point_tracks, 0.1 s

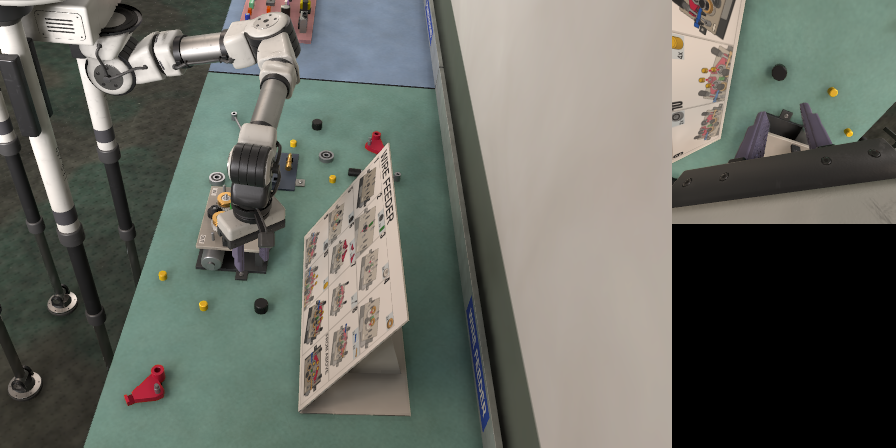R -155 63 1225, -8 71 70, -82 35 -46, 41. Base. Camera 1016, 7 -72 -69
0: (250.6, 210.5, 1.140)
1: (265.2, 251.3, 1.238)
2: (236.3, 263.7, 1.211)
base: (0.000, 0.000, 0.000)

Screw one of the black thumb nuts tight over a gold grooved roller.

0: (255.7, 228.3, 1.144)
1: (269.9, 267.8, 1.242)
2: (243.0, 282.6, 1.211)
